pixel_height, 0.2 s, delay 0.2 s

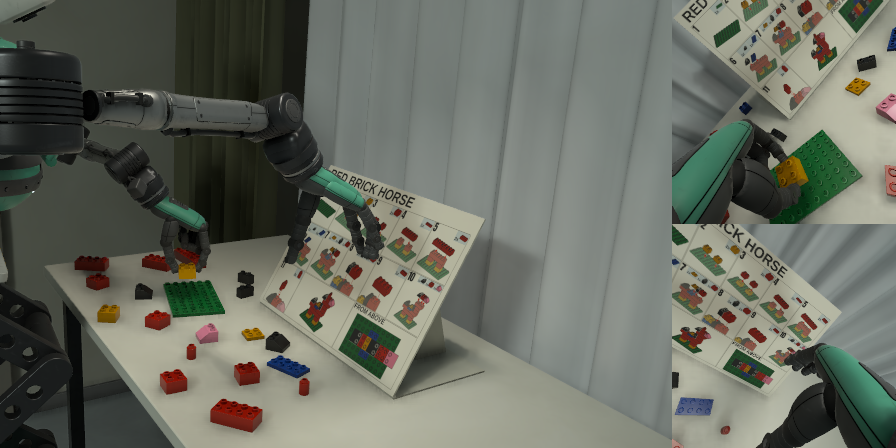R 9 318 982, 0 100 0, 87 0 49, 96, tips 15 -12 123, 21 106 124, 4 106 125, -13 107 122, -28 104 102. L -255 464 1294, 2 100 -3, -97 1 -24, 15, tips 16 -26 124, 15 -68 125, 7 -45 62, -10 -43 56, -22 -42 51. Camera 537, 2 27 96, 100 -6 0

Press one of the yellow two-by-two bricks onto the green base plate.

R328251219500500500500 L185266059500489501485t501486497i502513497m500500500r499500500l500500500
